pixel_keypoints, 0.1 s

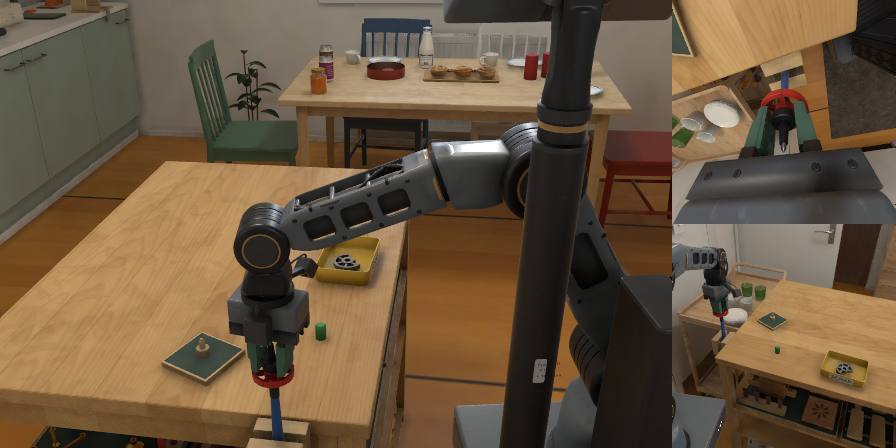R -87 185 952, 1 89 45, 96 12 -27, 27. Base. Camera 1579, -2 -90 -44

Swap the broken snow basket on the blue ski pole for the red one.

R431588500431696500441705499 B500500500
